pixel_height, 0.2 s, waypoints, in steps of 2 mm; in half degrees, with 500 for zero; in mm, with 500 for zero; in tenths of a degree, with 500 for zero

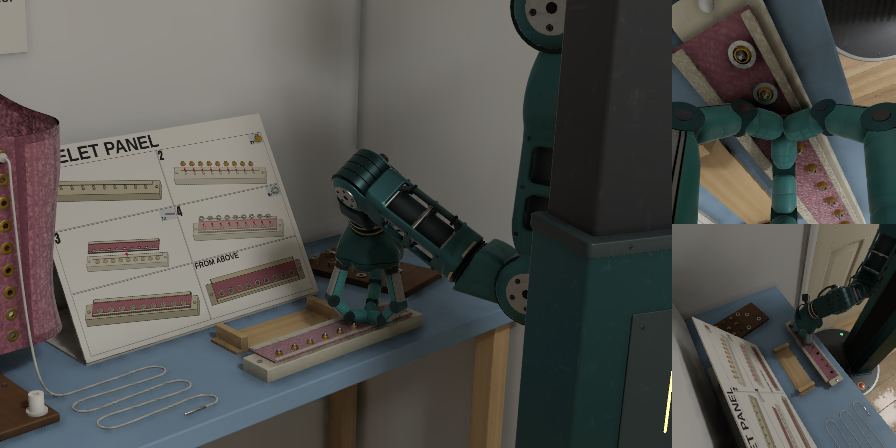R 61 618 1485, 0 100 0, -22 0 -98, 1, tips 0 -10 134, 8 4 133, -7 4 133. Base. Camera 1391, 1 30 95, 100 -3 0

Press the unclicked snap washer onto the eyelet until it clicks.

R367311394500500500499t500501499i499499499m501499499 B500500500
